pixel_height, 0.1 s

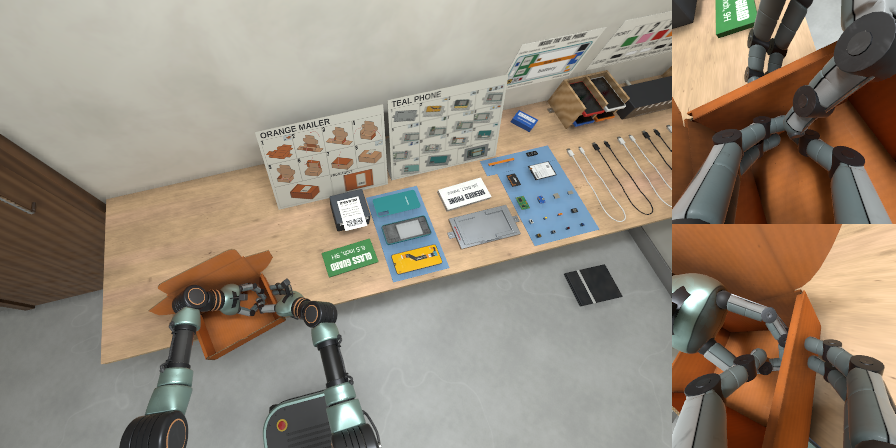R -247 1031 199, -76 56 32, 61 47 64, 41, tips 0 -28 146, 12 29 147, -12 33 147. L -273 1058 197, 61 77 17, 4 18 -98, 2, tips 0 12 145, 12 -2 143, -12 -11 147. Base. Camera 1094, -3 92 39, 100 3 0

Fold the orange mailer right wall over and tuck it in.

R263297059497498503485t500500500i500492499m500476496 L264296038500501498518t500500501i500464510m500500500 B500500500
